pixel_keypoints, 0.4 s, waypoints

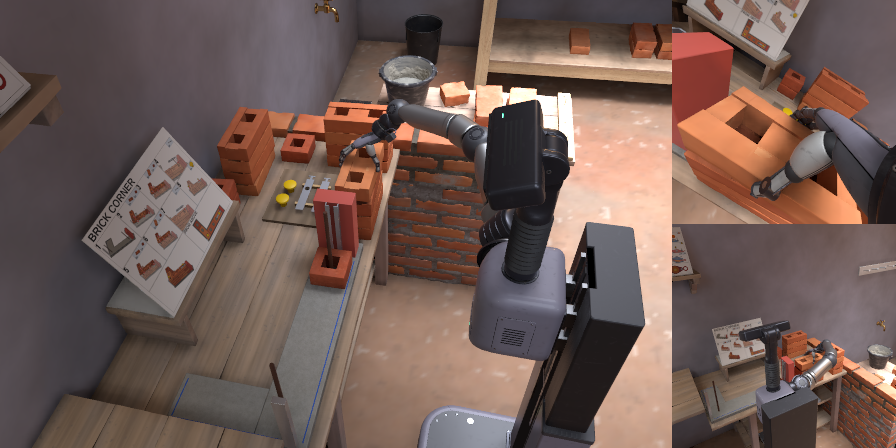R 74 -167 1729, -3 91 42, -96 -14 23, 81, tips 11 -11 101, 17 99 97, 3 99 99, -10 101 94. Base. Camera 1344, -7 -69 -72

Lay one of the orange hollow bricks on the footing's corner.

R523317450538383451504377452t503525504i500485505m501489502r499498501 B500500500
